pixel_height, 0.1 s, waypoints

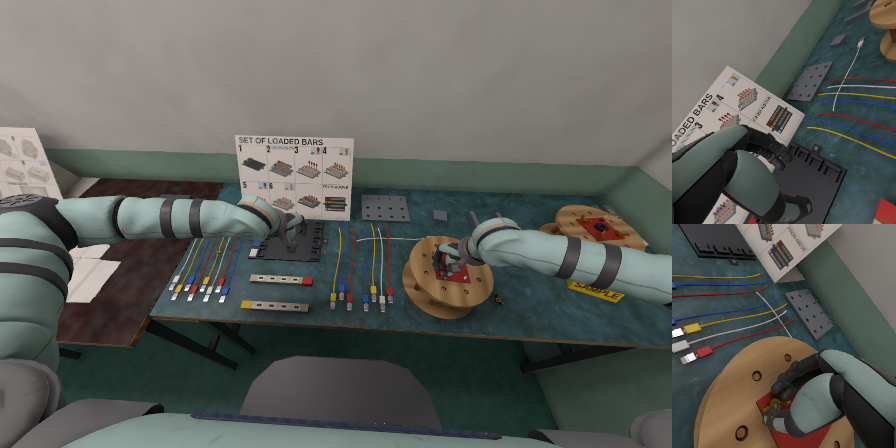R 281 533 288, 4 97 -25, -16 26 95, 17, tips 12 25 105, 20 54 105, 6 55 106. L -107 492 366, 0 100 0, -39 0 -92, 40, tips 13 -13 105, 20 -65 105, 6 -66 105. Base. Head 3 49. Camera 664, 0 76 65, 100 0 0

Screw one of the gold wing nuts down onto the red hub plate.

R441270132501577499499t501500500m499496499 L296238173500501500501t500500500i500500500m500500500 B500501500 E496498
